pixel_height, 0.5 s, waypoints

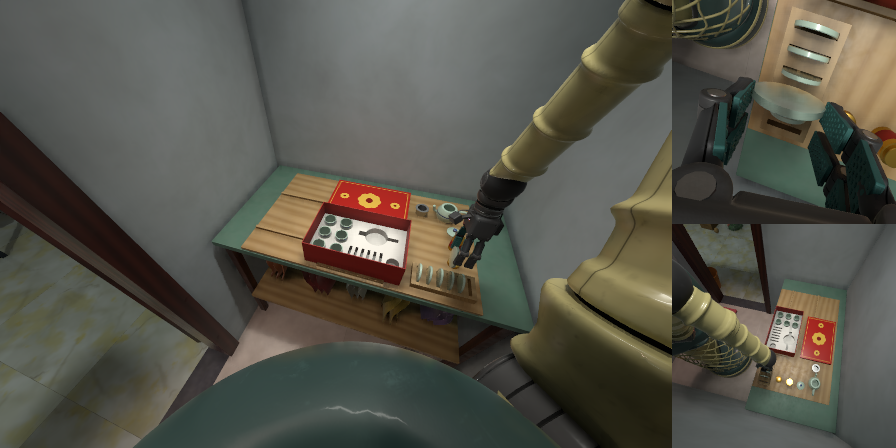R 374 541 392, -7 98 -17, 30 18 94, 62. Base. Head -14 47. Camera 732, 0 73 69, 100 0 0

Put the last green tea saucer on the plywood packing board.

R484272125500500499490 B500500500 E501500
